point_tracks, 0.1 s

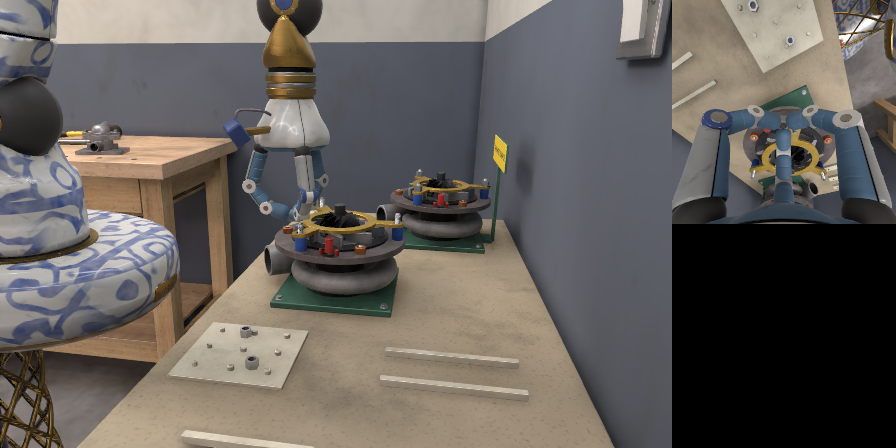R -55 -7 651, -1 96 28, -39 -26 88, 8, tips 0 -13 131, 10 5 132, -10 5 132. Base. Camera 317, 1 -96 -28
0: (290.6, 121.4, 0.617)
1: (295.6, 220.2, 0.638)
2: (288.6, 214.7, 0.663)
3: (0.000, -0.013, 0.131)
4: (0.010, 0.005, 0.132)
5: (-0.010, 0.005, 0.132)
base: (0.000, 0.000, 0.000)

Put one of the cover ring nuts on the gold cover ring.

0: (294.9, 114.9, 0.632)
1: (301.5, 210.2, 0.661)
2: (290.1, 207.6, 0.673)
3: (0.000, -0.005, 0.127)
4: (-0.001, -0.001, 0.123)
5: (0.001, -0.001, 0.123)
